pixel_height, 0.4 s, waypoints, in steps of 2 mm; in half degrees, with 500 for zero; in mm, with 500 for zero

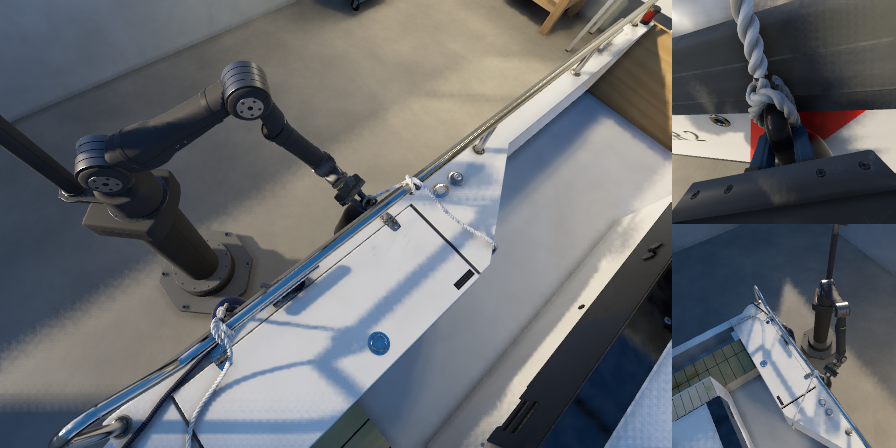R 202 997 509, 75 41 -52, -56 0 -83, 22. Camera 1749, 8 91 41, 100 -8 0

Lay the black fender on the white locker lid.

R369209374500500500490
